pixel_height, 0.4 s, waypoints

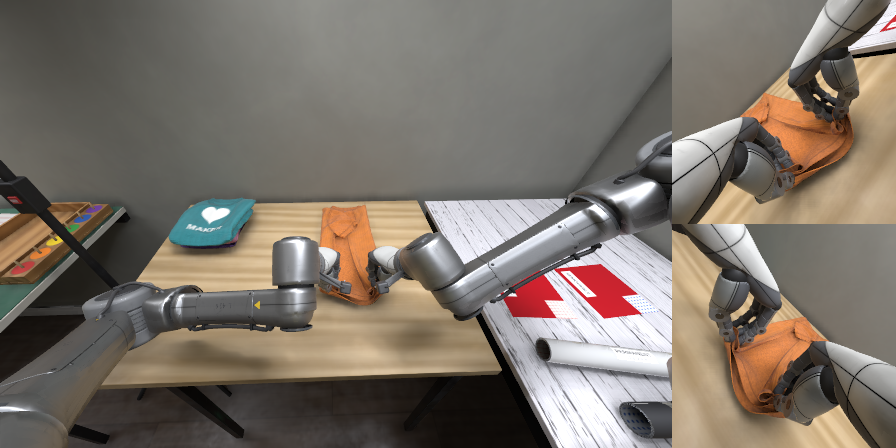R 107 513 368, 0 100 0, -36 0 93, 0, tips 18 46 133, 24 60 134, 7 60 134, -11 58 131. L -19 512 365, 0 100 0, -30 0 -95, 0, tips 18 -45 132, 25 -60 135, 6 -61 134, -11 -57 131. Base. Camera 559, 0 65 76, 100 0 0

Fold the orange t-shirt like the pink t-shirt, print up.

R378269084500498500501t501512495i499492497m500497499r500500500 L327270085500500500500t501489496i499508497m500502499r500499500 B500500500
